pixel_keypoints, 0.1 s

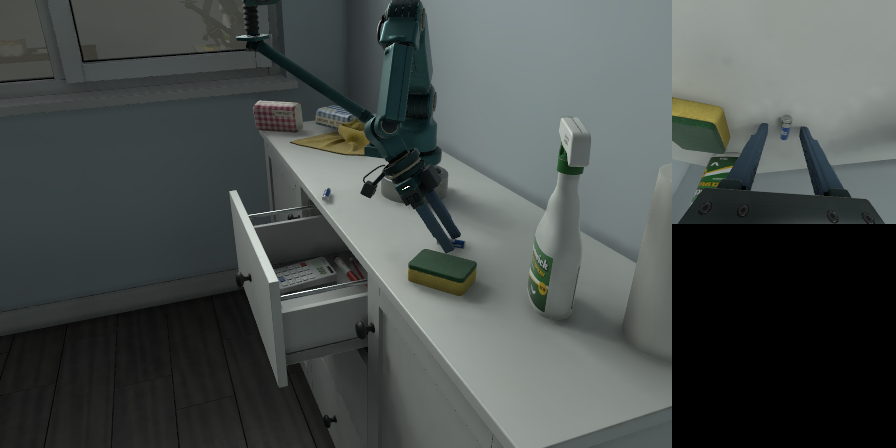R 206 26 977, 55 82 14, 39 -41 83, 46. Camera 1264, -3 -90 -43

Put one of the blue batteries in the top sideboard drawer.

R577438500612526517615516483
